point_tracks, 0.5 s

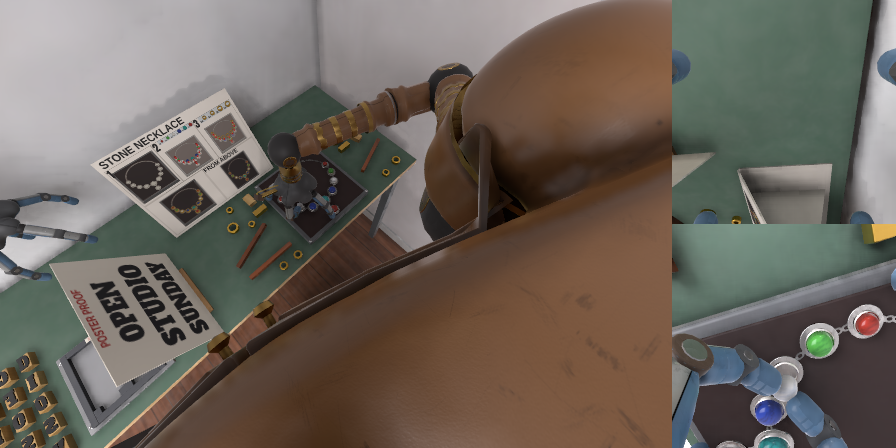R -123 -63 860, 0 41 91, 30 -87 39, 13, tips 0 -16 162, 115 0 177, 0 17 162, -115 0 177. L -761 36 683, 15 26 95, -99 -4 16, 190, tips 0 105 179, 105 0 179, 0 -105 179, -105 0 179. Base. Camera 811, 0 -40 -92
0: (294.0, 185.9, 0.750)
1: (297.4, 208.9, 0.854)
2: (300.9, 200.8, 0.866)
3: (0.000, -0.016, 0.162)
4: (0.115, 0.000, 0.177)
5: (0.000, 0.017, 0.162)
6: (-0.115, 0.000, 0.177)
10: (-7.0, 225.3, 0.568)
11: (26.4, 234.5, 0.700)
12: (88.6, 238.1, 0.666)
13: (0.000, 0.105, 0.179)
14: (0.105, 0.000, 0.179)
15: (0.000, -0.105, 0.179)
16: (-0.105, 0.000, 0.179)
base: (0.000, 0.000, 0.000)

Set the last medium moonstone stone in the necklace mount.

0: (294.5, 188.0, 0.760)
1: (298.1, 209.8, 0.865)
2: (301.1, 202.5, 0.876)
3: (0.000, -0.016, 0.161)
4: (0.127, 0.000, 0.171)
5: (0.000, 0.015, 0.161)
6: (-0.127, 0.000, 0.171)
10: (-7.1, 225.2, 0.568)
11: (26.3, 234.5, 0.700)
12: (88.5, 238.1, 0.666)
